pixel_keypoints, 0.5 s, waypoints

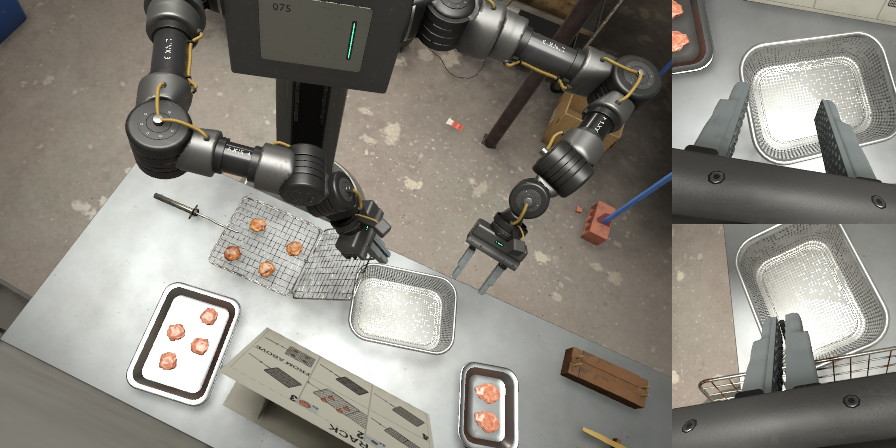R 97 65 989, 53 57 63, -38 82 -42, 5. L 282 118 1000, -44 81 40, -84 -53 14, 52. Base. Camera 1137, 11 -42 -90

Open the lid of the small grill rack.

R535542591568576573564594571 L665514500 B500500500
